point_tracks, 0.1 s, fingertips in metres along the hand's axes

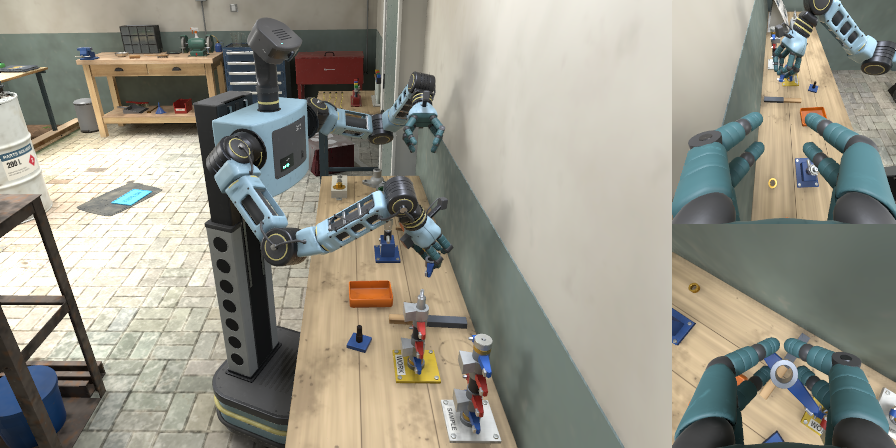R 244 74 1128, 49 61 63, 51 39 -77, 3, tips 19 -12 128, 19 8 126, -19 21 131, -19 -20 131. L 251 -227 1326, -5 91 -41, -100 -2 6, 43, tips 19 29 131, 19 -30 131, -19 -30 131, -19 30 131. Base. Camera 800, -1 -89 -46
0: (416.7, 223.8, 1.053)
1: (431.9, 251.5, 1.137)
2: (438.4, 255.7, 1.119)
3 thumb: (0.019, -0.012, 0.128)
4 index: (0.019, 0.008, 0.126)
5 middle: (-0.019, 0.021, 0.131)
6 ring: (-0.019, -0.020, 0.131)
10: (421.5, 109.9, 1.375)
11: (411.7, 143.7, 1.328)
12: (433.9, 144.0, 1.324)
13 thumb: (0.019, 0.029, 0.131)
14 index: (0.019, -0.030, 0.131)
15 middle: (-0.019, -0.030, 0.131)
16 ring: (-0.019, 0.030, 0.131)
base: (0.000, 0.000, 0.000)

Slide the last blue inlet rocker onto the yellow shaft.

0: (420.3, 222.5, 0.974)
1: (433.1, 251.0, 1.064)
2: (441.0, 255.0, 1.048)
5 middle: (-0.019, 0.006, 0.126)
6 ring: (-0.019, -0.006, 0.126)
10: (421.5, 109.8, 1.375)
11: (411.7, 143.7, 1.328)
12: (433.9, 144.0, 1.324)
14 index: (0.019, -0.029, 0.131)
15 middle: (-0.019, -0.031, 0.131)
